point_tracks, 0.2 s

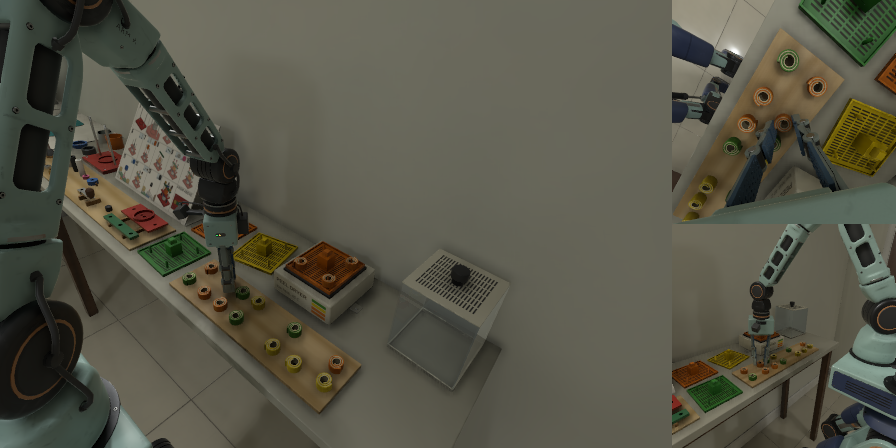R -242 122 814, -7 84 54, -19 -55 81, 30. Base. Camera 1401, 8 -84 -54
0: (222.9, 233.4, 0.748)
1: (227.5, 284.5, 0.793)
2: (228.7, 269.7, 0.834)
base: (0.000, 0.000, 0.000)

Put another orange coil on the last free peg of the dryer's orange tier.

0: (222.6, 230.7, 0.744)
1: (227.3, 281.7, 0.791)
2: (228.4, 267.8, 0.829)
